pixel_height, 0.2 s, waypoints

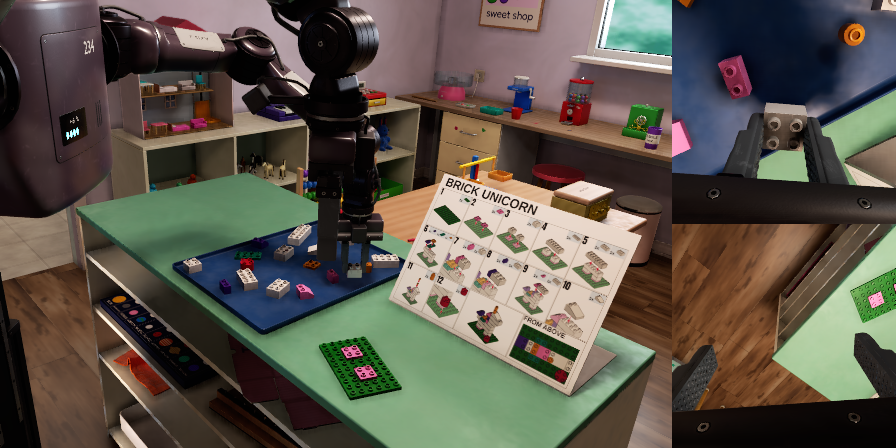R 5 267 630, 0 100 0, 4 0 100, 110. L 68 590 1177, 0 100 0, 99 0 11, 30. Base. Camera 644, 2 38 92, 100 -5 0

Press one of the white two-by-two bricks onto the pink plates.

R329227378500500500500 L353272064500495500470 B500500500
